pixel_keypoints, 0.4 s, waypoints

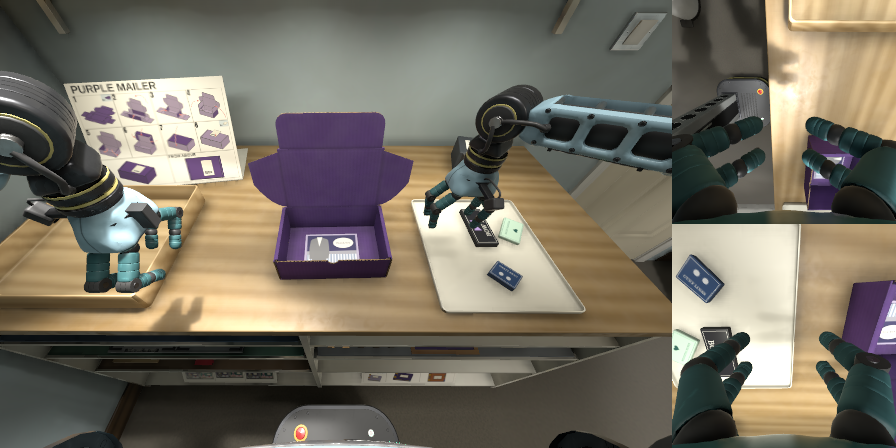R 249 -16 521, -2 66 75, -100 0 -3, 72, tips 19 -43 131, 19 45 131, -19 45 131, -19 -45 131. L -269 61 371, 0 66 75, 0 -75 66, 36, tips 19 26 111, 19 -26 111, -19 -26 111, -19 26 111. Base. Head 0 49. Camera 511, 0 -66 -75

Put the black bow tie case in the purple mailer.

R681399635669463611636463614t500501500i500498500m500498500r500502500 L269475501t500500500i500499501m500499500r500500500 B500500500 E500499
